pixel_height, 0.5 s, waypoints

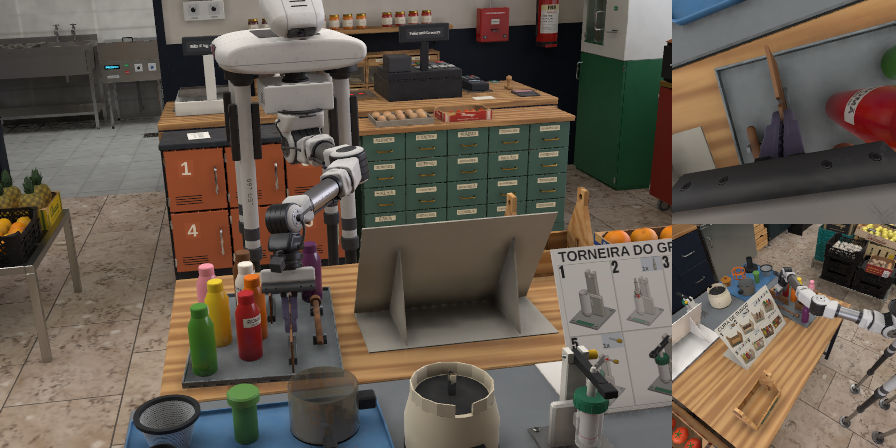R -122 705 1408, 3 94 -35, -100 0 -7, 3. Base. Camera 776, -1 33 95, 100 4 0

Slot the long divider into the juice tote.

R285237267500500500497 B500500500
